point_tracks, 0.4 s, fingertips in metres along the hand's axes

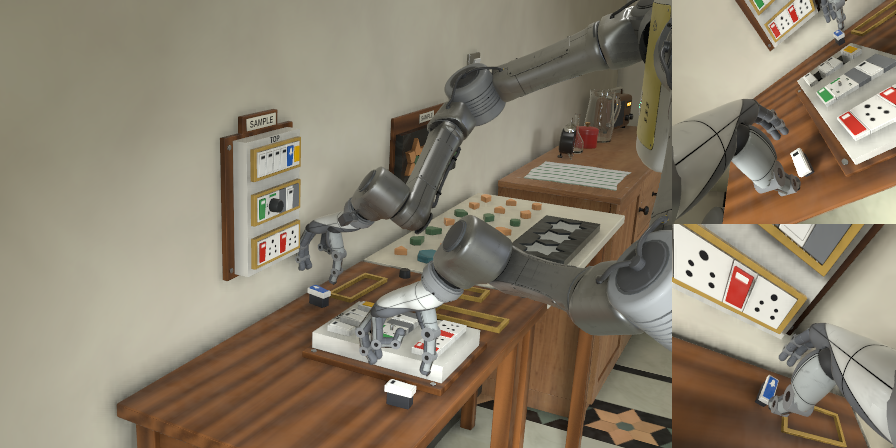R -35 93 1656, -16 92 35, -71 -35 61, 59, tips 12 13 134, 26 88 135, 7 88 135, -11 43 71. L 100 209 1272, -2 96 29, 90 15 -42, 69, tips 12 -9 134, 26 -93 135, 7 -94 135, -11 -43 71. Camera 647, 2 -96 -29
0: (326.9, 214.1, 1.615)
1: (331.5, 276.9, 1.632)
2: (304.1, 261.8, 1.680)
3 thumb: (0.012, 0.013, 0.134)
4 index: (0.026, 0.088, 0.135)
5 middle: (0.007, 0.088, 0.135)
6 ring: (-0.011, 0.043, 0.071)
10: (403.1, 285.6, 1.236)
11: (426.4, 364.1, 1.253)
12: (373.3, 351.7, 1.290)
13 thumb: (0.012, -0.009, 0.134)
14 index: (0.026, -0.093, 0.135)
15 middle: (0.007, -0.094, 0.135)
16 ring: (-0.011, -0.043, 0.071)

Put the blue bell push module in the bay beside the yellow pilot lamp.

0: (327.2, 217.0, 1.617)
1: (330.8, 279.1, 1.637)
2: (305.3, 265.1, 1.681)
3 thumb: (0.013, 0.017, 0.134)
4 index: (0.026, 0.085, 0.135)
5 middle: (0.007, 0.085, 0.135)
6 ring: (-0.011, 0.043, 0.070)
10: (403.3, 284.8, 1.237)
11: (426.6, 363.3, 1.254)
12: (373.6, 350.9, 1.291)
15 middle: (0.007, -0.093, 0.136)
